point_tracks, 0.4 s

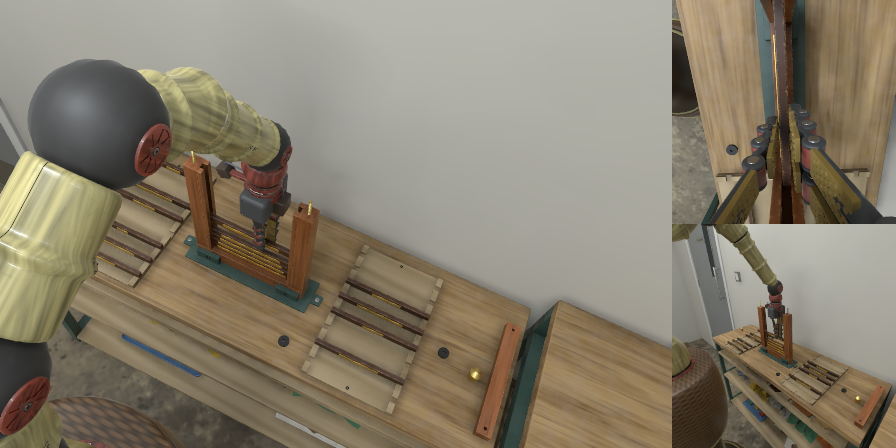R -146 27 1096, -12 54 83, 41 -73 54, 10. Base. Camera 1103, 12 -55 -83
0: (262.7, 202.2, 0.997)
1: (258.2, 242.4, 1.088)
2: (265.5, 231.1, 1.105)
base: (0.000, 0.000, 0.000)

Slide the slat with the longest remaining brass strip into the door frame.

0: (261.7, 210.8, 1.018)
1: (255.5, 252.5, 1.105)
2: (266.8, 235.0, 1.131)
